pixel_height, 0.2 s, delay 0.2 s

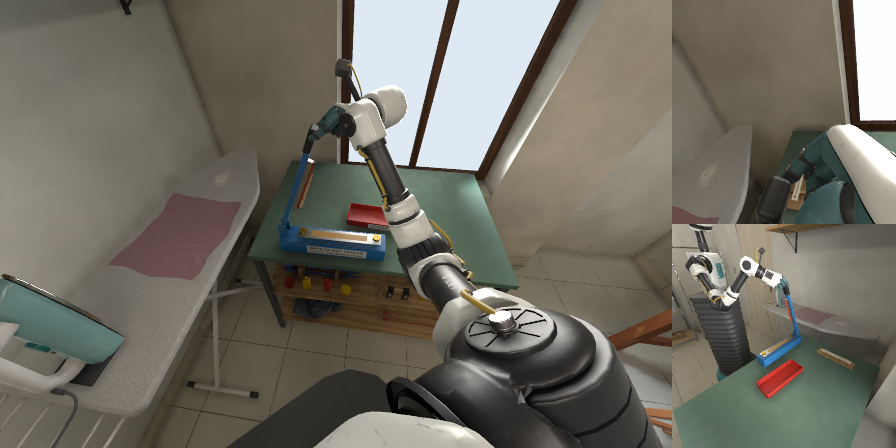R -55 313 627, -78 62 9, 13 1 99, 20, tips 16 22 125, 14 68 126, 6 45 62, -10 43 55, -22 42 51. Base. Head -33 46. Camera 792, 0 73 69, 100 0 0

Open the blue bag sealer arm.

R274122499505500535485t502522495i504476493m500500500r500500500l501500500 B500500500
